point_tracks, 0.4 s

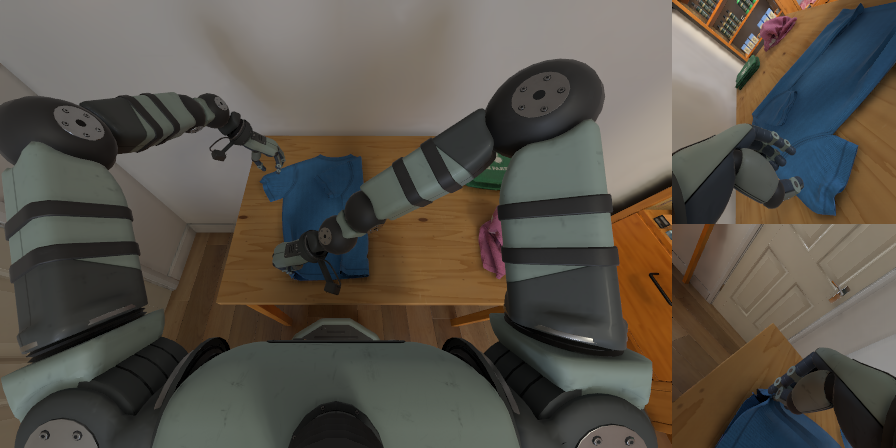R -110 110 538, -10 49 86, -99 -7 -7, 0, tips 8 37 103, 17 36 103, 2 44 108, -11 38 102. L -193 -163 662, -7 50 86, -99 9 -14, 26, tips 10 -20 103, 22 -59 107, 1 -58 106, -11 -59 102. Base. Head 0 60. Camera 563, 0 -50 -87
0: (284.4, 249.1, 0.435)
1: (293.4, 269.0, 0.539)
2: (285.0, 268.5, 0.538)
3: (0.008, 0.037, 0.103)
4: (0.017, 0.036, 0.103)
5: (0.002, 0.044, 0.108)
6: (-0.011, 0.038, 0.102)
10: (261.1, 133.4, 0.558)
11: (261.7, 168.2, 0.659)
12: (277.6, 167.2, 0.665)
13: (0.010, -0.020, 0.103)
14: (0.022, -0.059, 0.107)
15: (0.001, -0.058, 0.106)
16: (-0.011, -0.059, 0.102)
base: (0.000, 0.000, 0.000)
head: (0.001, 1.049)

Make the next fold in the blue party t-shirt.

0: (284.5, 249.0, 0.435)
1: (293.6, 269.0, 0.539)
2: (285.1, 268.5, 0.538)
3: (0.018, 0.070, 0.082)
4: (0.015, 0.018, 0.092)
5: (0.005, 0.028, 0.098)
10: (256.3, 140.5, 0.570)
11: (258.6, 174.0, 0.671)
12: (276.1, 172.0, 0.677)
13: (0.011, -0.017, 0.104)
14: (0.019, -0.061, 0.105)
15: (0.002, -0.061, 0.105)
16: (-0.011, -0.061, 0.102)
